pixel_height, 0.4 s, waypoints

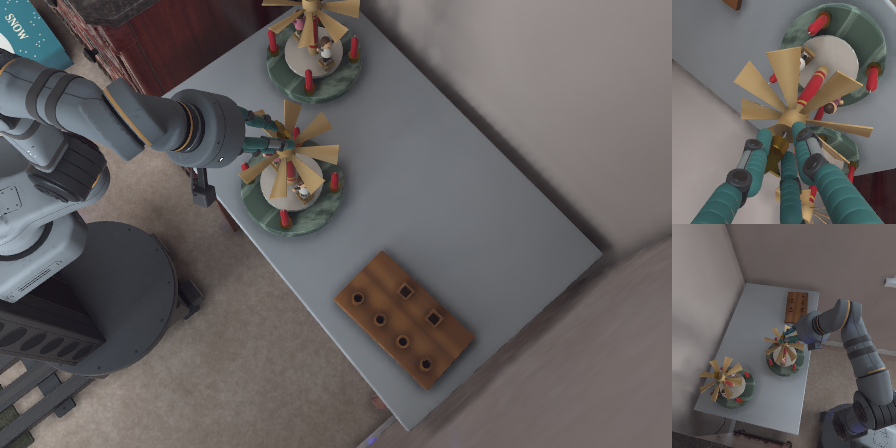R -92 820 403, 49 81 32, -69 59 -42, 27. Camera 1051, 0 95 31, 100 0 0

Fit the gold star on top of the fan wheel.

R275140225500500500495
